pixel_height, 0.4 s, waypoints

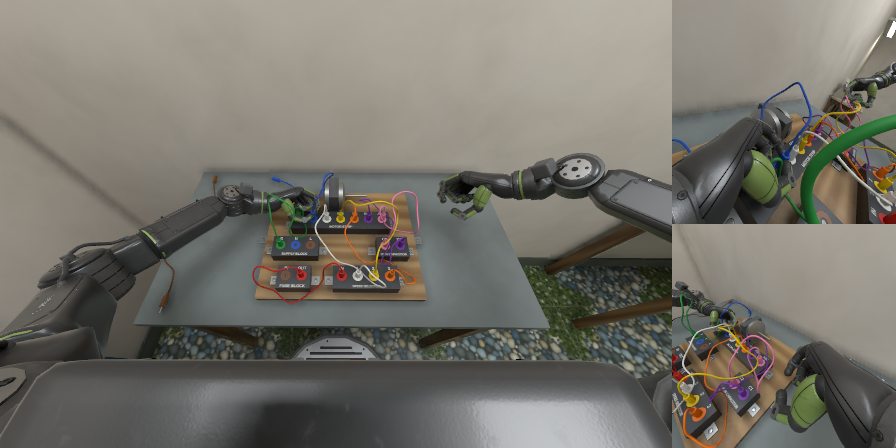R 263 435 335, -54 80 -25, -40 1 92, 12, tips 17 28 106, 17 66 108, 6 44 74, -10 41 66, -21 39 60. L -57 524 378, 77 48 -42, -52 11 -85, 0, tips 19 -35 106, 19 -56 108, 6 -45 63, -10 -44 56, -23 -42 51. Base. Head 0 56. Camera 587, 0 83 56, 100 0 0

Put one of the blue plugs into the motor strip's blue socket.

R445208151500500500501t499499500i499500500m500500500r500500500l500500500 L314216055508499513500t500483490i503517489m500499500r500500500l500499500 B500500500 E500499
